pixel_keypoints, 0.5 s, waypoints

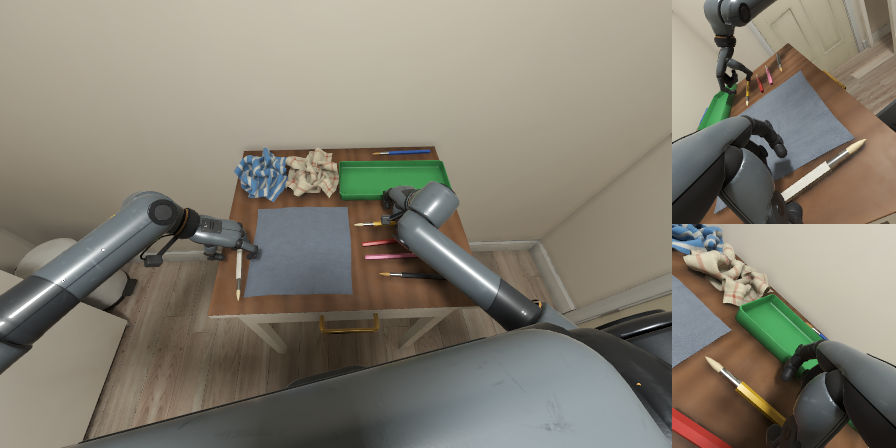R 157 -19 735, 0 53 85, -13 -84 53, 33, tips 17 12 113, 27 80 115, 6 43 75, -13 40 67. L -246 78 671, 2 55 84, -99 15 -8, 34, tips 17 -11 114, 27 -80 114, 6 -44 75, -13 -40 67. Base. Head -13 56. Camera 1438, 0 -55 -83

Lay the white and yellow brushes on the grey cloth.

R566445500558496506555480494t500510495i499486495m500500500r500500500 L382508500393547501407544499t500488494i498513495m500500500r500500500 B500500500
